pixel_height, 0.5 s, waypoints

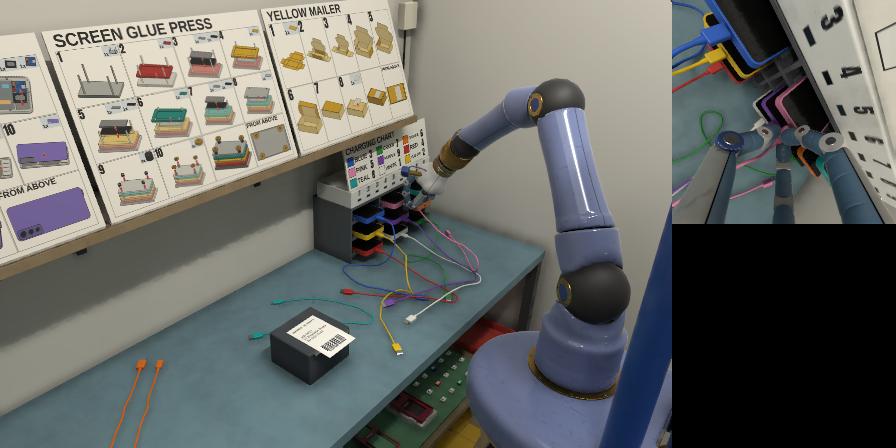R 199 620 1371, -45 79 41, 29 -30 91, 5, tips 0 -13 146, 5 2 142, -11 6 146. Base. Camera 759, 0 45 89, 100 0 0

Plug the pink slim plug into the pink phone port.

R406201137500500501495t499513493i496497497m514488490 B500500500
